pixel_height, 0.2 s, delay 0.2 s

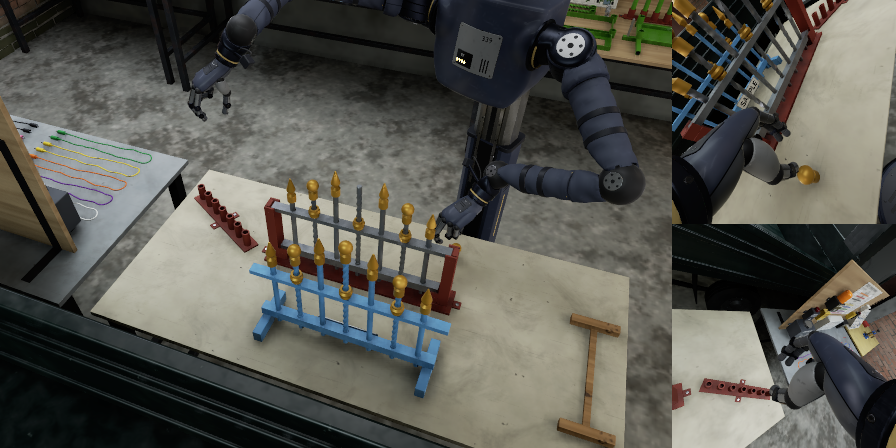R -324 828 1227, 0 100 0, -93 0 -38, 40, tips 15 19 124, 24 74 125, 6 74 125, -10 41 66, -22 40 59. L 299 1150 1089, -5 100 -3, 91 6 42, 42, tips 14 -18 125, 24 -75 126, 6 -75 126, -10 -40 66, -21 -39 60. Base. Camera 1252, -1 71 70, 100 1 0

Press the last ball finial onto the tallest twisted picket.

R213111424500500500499t500500500i500500500m500500500r500500500l500500500 L457238080500504500501t500500500i500500500r500500500l500500500 B500500500
